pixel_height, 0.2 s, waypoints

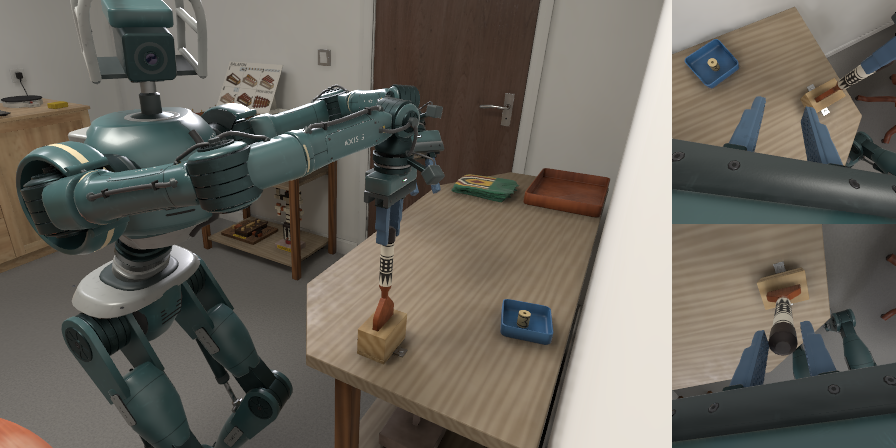R 97 355 763, -1 100 1, -55 0 -84, 35. L 187 320 914, 19 77 -61, -95 0 -30, 40. Base. Camera 608, 0 40 91, 100 -1 0

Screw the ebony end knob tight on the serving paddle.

R387232253500470499500 L424187288 B500500500
